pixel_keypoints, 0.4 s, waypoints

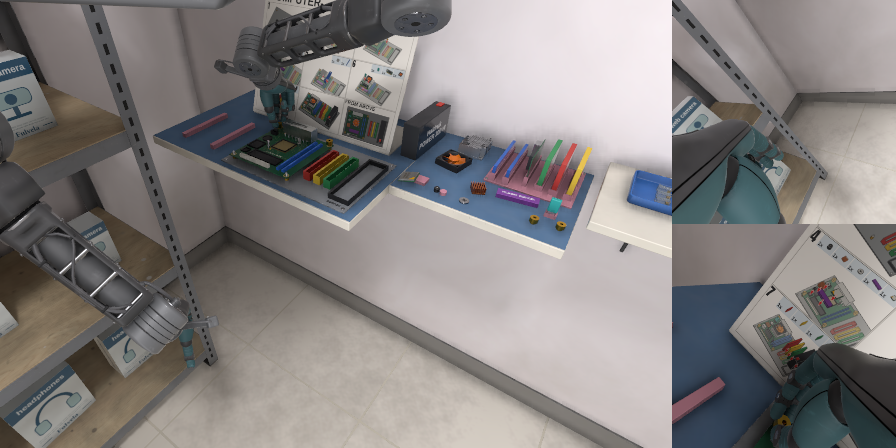R -145 -251 1005, -1 77 64, 31 -61 73, 6, tips 14 37 123, 23 55 123, 6 61 125, -10 41 64. L -308 242 851, 0 77 64, 34 60 -72, 96, tips 15 12 123, 21 -106 124, 4 -106 125, -13 -107 122. Camera 1364, 0 -77 -64

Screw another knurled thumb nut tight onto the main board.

R437273501438347507446345494t505521491i499495499m499485493r500500496 L338615500
